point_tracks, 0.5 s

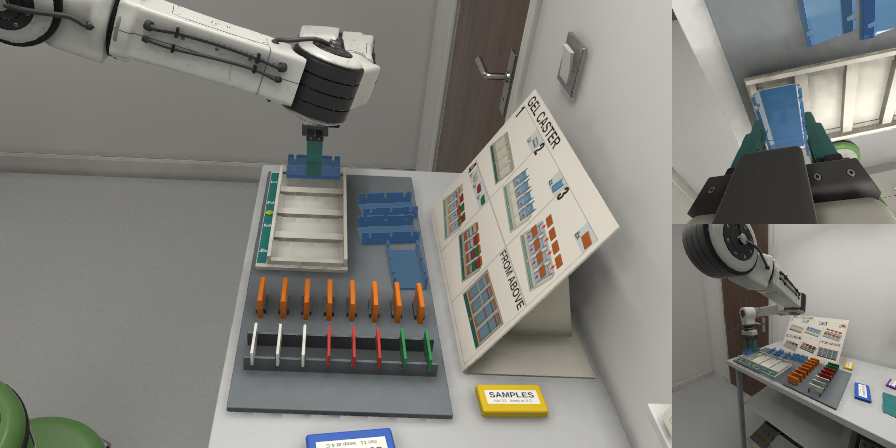R -42 -122 1298, -5 87 49, 0 49 -87, 56. Base. Camera 707, 5 -82 -57
0: (315.3, 102.3, 1.239)
1: (313.8, 153.2, 1.331)
2: (312.9, 169.1, 1.265)
base: (0.000, 0.000, 0.000)

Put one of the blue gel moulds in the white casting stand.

0: (314.7, 111.0, 1.251)
1: (313.6, 161.1, 1.341)
2: (312.8, 176.1, 1.281)
